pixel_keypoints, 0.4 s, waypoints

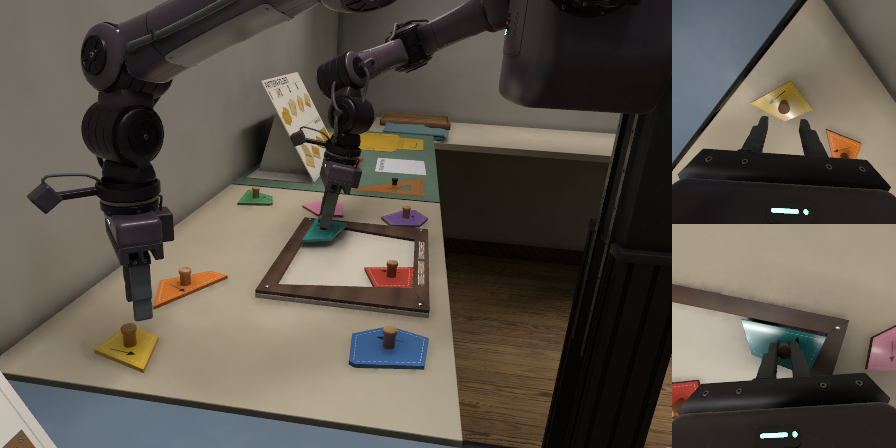R -22 -9 1037, -24 92 30, -13 -34 93, 17. L -244 94 655, -5 94 33, -49 -31 81, 44. Base. Camera 384, 5 -94 -33

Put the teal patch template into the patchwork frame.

R503405500488495508487490492 L283486492285605495298641492 B500500500
